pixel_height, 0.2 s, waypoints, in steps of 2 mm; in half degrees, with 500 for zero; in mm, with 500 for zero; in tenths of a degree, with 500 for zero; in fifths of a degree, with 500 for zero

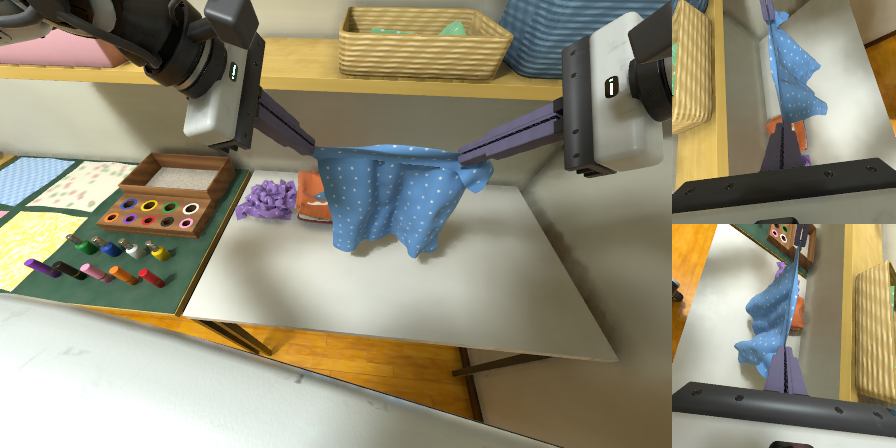R 206 205 296, -37 77 52, 8 -53 84, 2. L -50 207 325, 47 77 43, -9 52 -85, 2. Base. Head 14 52. Camera 1361, 0 79 62, 100 0 0

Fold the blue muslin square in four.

R473155572500502498498 L318145571500499501498 B500500500
